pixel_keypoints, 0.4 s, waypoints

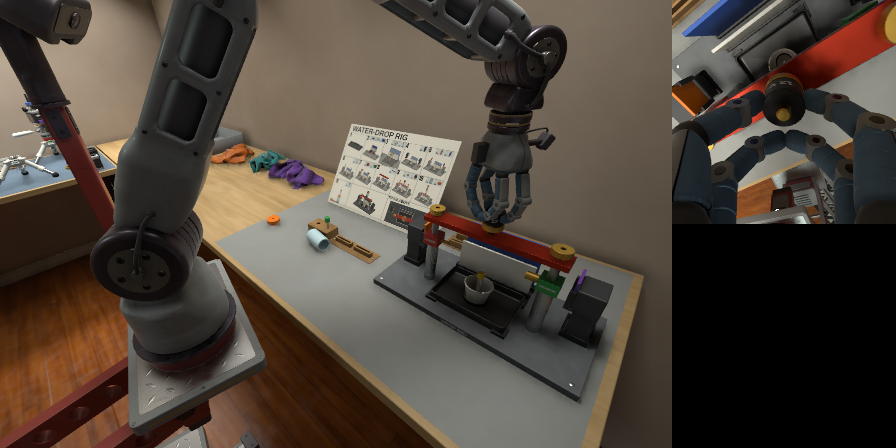R 282 -22 561, 7 85 51, 24 49 -84, 27, tips 18 -21 146, 18 22 146, -18 7 141, -18 -5 141. Base. Camera 1291, -6 -85 -52

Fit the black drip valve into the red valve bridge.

R664395511645482499656494522t500517494i500474490m500492496r500507496 B500500500
